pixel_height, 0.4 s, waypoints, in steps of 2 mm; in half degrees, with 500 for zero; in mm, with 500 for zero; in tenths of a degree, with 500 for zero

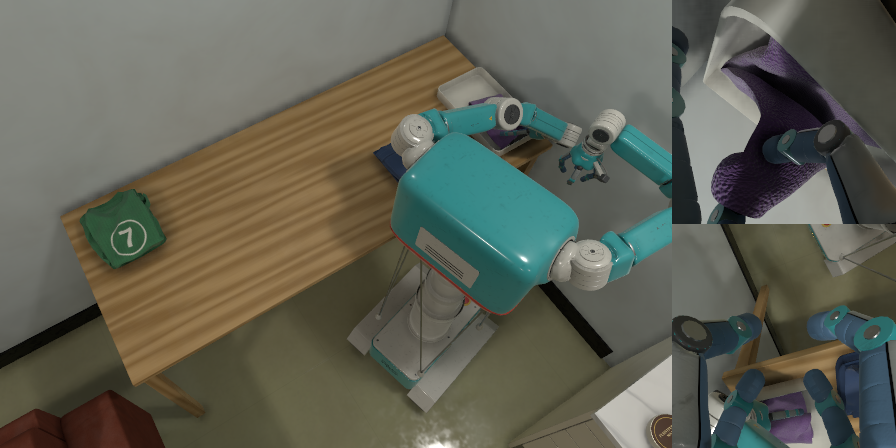R 682 1297 856, 0 100 0, -84 0 54, 42, tips 0 -28 124, 28 0 123, 0 28 123, -28 0 123. L 652 1509 1212, -41 58 71, 30 81 -49, 0, tips 0 -8 111, 75 0 122, 0 -19 124, -91 0 113. Base. Camera 2351, 0 88 47, 100 0 0

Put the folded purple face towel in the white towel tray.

R573173527i500500500m500499500r500500500 L520122421500500500517t500508508i500500500m500489500r500500500 B500500500
